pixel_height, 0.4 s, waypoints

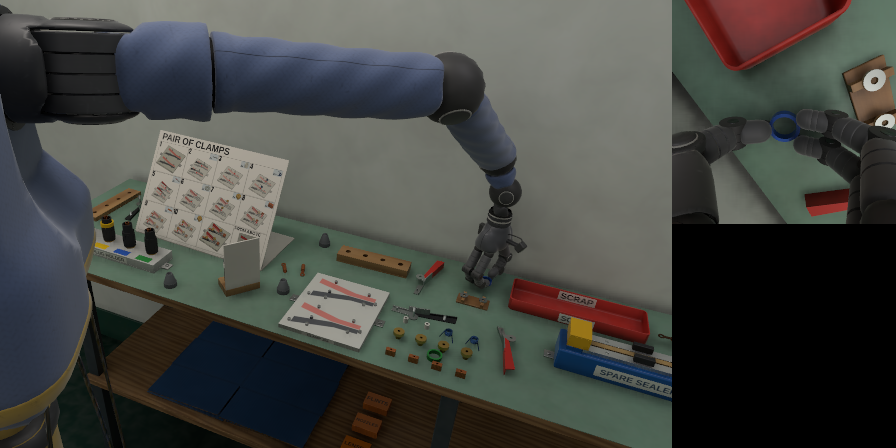R 448 851 1234, 1 100 0, -78 1 -62, 23, tips 0 -24 158, 15 21 160, -15 21 160. Base. Camera 863, 3 49 87, 100 -6 0

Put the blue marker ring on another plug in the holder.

R486273031500500500497t500501499i500498500m500498500 B500500500
